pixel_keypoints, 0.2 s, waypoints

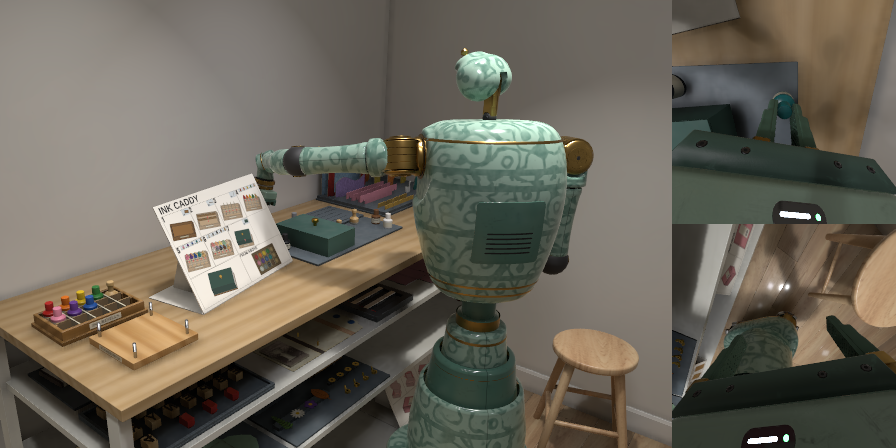R 589 211 2146, -2 95 32, 99 -2 11, 110. L -268 -6 2094, -18 96 21, -59 -28 76, 18. Base. Camera 1573, 2 -95 -32

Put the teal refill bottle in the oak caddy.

R668540500 L427445500420495497423497503
